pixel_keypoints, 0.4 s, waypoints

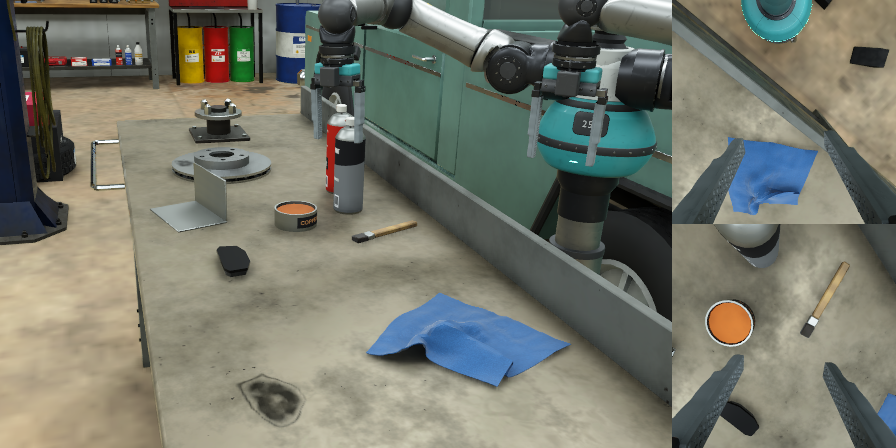R 4 -176 1399, 1 95 32, 87 15 -47, 80. L 359 -112 1132, -3 93 36, 89 19 -42, 80. Camera 542, 3 -93 -36

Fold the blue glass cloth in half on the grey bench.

R502286522485375518530376520 L733282500
